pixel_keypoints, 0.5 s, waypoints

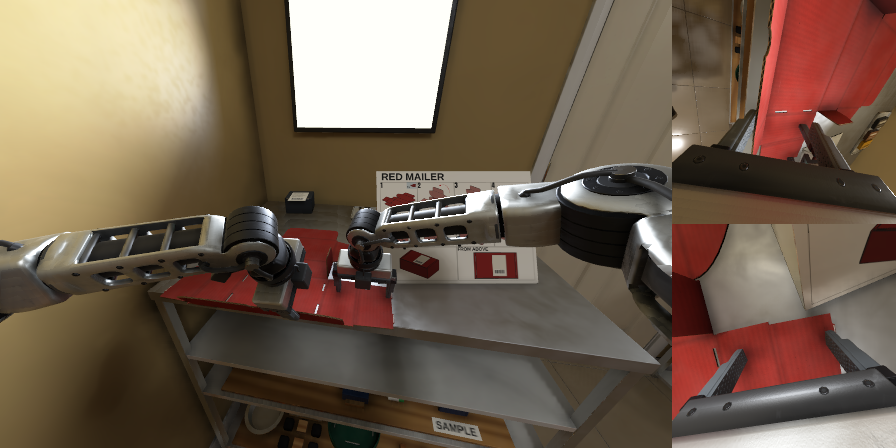R 67 160 549, 6 72 70, 99 7 -15, 110. L -75 139 444, 14 59 80, 14 -81 57, 73. Base. Camera 1256, 0 -90 -43

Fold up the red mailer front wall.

R528560515499598510554607511 L449532678475545627466598651 B500500501
